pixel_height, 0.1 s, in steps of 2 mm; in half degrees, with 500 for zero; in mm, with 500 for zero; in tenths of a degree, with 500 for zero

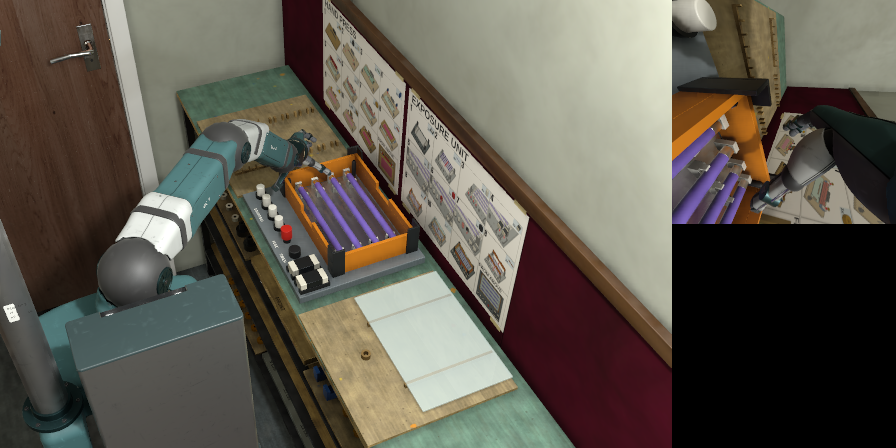R -42 1291 1640, 65 67 36, -38 -12 92, 96, tips 15 -12 123, 24 106 124, 6 106 125. Base. Camera 2225, 0 68 73, 100 0 0

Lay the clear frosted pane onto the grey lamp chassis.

R319153478502503503500t500502501i500498501m500497500 B500500500
